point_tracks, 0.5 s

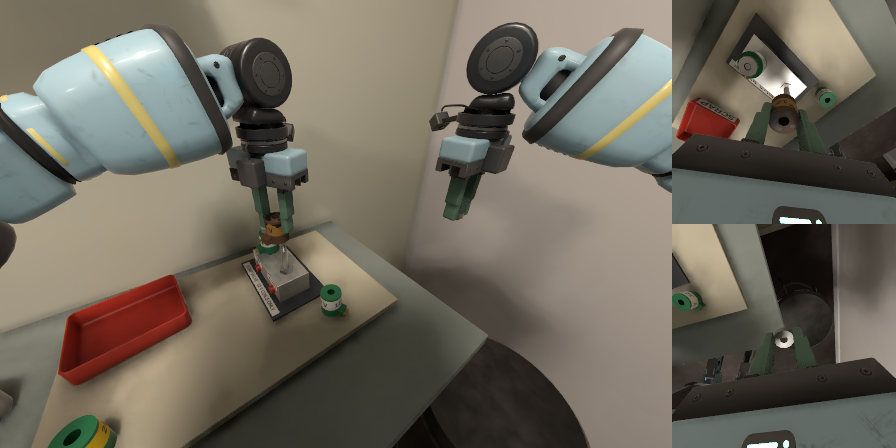R 210 -25 390, 0 86 51, 83 -29 48, 25. L -102 -4 383, 0 86 50, 91 21 -35, 35. Base. Camera 365, 0 -86 -51
0: (477.8, 135.5, 0.329)
1: (448.2, 211.9, 0.379)
2: (462.9, 205.3, 0.401)
10: (264.6, 148.5, 0.323)
11: (288.8, 224.3, 0.373)
12: (262.6, 217.7, 0.393)
base: (0.000, 0.000, 0.000)

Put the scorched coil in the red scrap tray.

0: (477.5, 135.4, 0.329)
1: (449.6, 211.1, 0.381)
2: (461.2, 205.9, 0.398)
10: (181.6, 150.7, 0.294)
11: (221.9, 229.8, 0.351)
12: (193.0, 227.7, 0.356)
